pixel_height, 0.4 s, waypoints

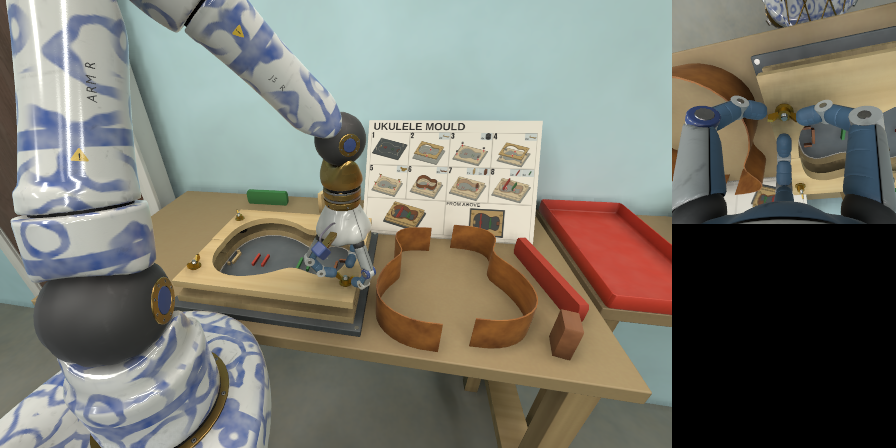R 1 378 451, 0 100 0, -61 0 79, 34, tips 0 -29 136, 20 12 130, -20 12 130. Base. Camera 463, -2 51 86, 100 4 0

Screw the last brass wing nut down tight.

R345278076500500500493t500507497i499499502m501499502
